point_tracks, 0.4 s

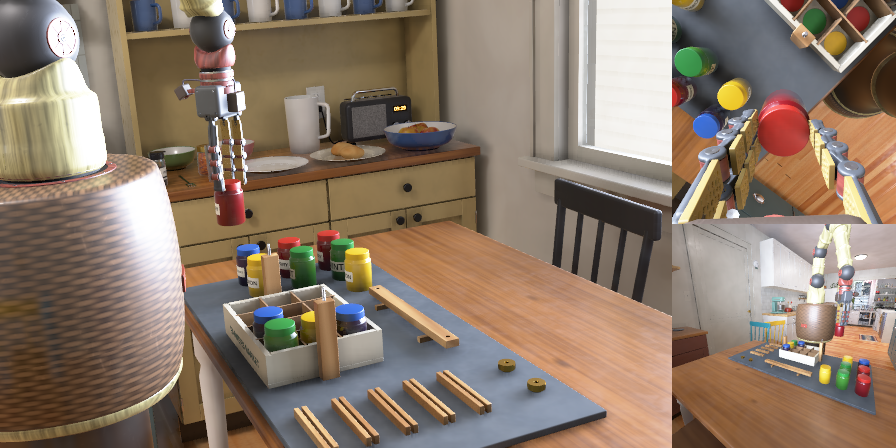R -210 -90 1591, 6 96 27, -39 27 -88, 48. Camera 608, -7 -96 -26
0: (219.7, 114.1, 1.559)
1: (234.7, 172.3, 1.621)
2: (216.8, 180.1, 1.561)

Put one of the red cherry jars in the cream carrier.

0: (243.2, 118.4, 1.473)
1: (257.9, 180.1, 1.533)
2: (241.0, 187.9, 1.476)
